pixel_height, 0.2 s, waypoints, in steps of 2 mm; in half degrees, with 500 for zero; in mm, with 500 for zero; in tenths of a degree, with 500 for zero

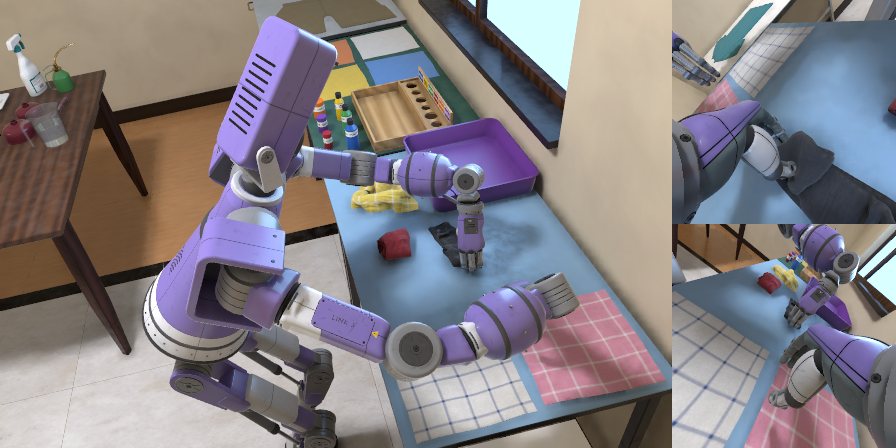R 257 1022 781, 0 100 0, -20 0 98, 48, tips 15 15 124, 21 78 126, 4 79 125, -12 79 122. L 202 1095 1057, 5 98 17, 9 -17 98, 31, tips 15 -24 124, 21 -70 125, 4 -70 125, -13 -68 122. Base. Camera 1876, -9 66 75, 99 13 0

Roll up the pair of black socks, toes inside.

R513320427500500500501t500500500i500500500m500500500r500500500 L465256390501500500485t501489498i500506499m500504499r500503500 B500500500
